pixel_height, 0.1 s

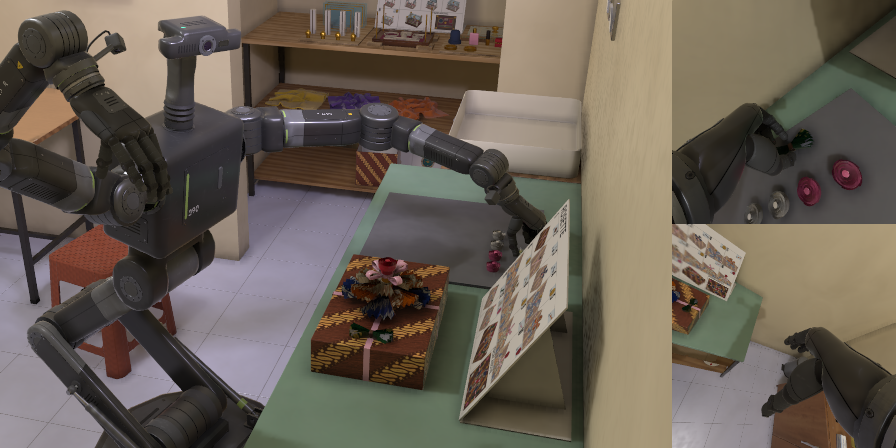R -290 495 1118, 0 100 0, 87 0 -49, 96, tips 15 -12 123, 21 106 124, 4 106 125, -13 107 122, -28 104 102. L 455 944 1735, -1 100 0, -97 -1 25, 12, tips 15 -28 124, 15 -66 125, 6 -43 74, -10 -41 66, -21 -40 59. Base. Camera 977, 1 45 89, 100 -1 0

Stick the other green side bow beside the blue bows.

R131179482500500500500 L523255024500500500501t500501500i500500500m500500500l500500500 B500500500
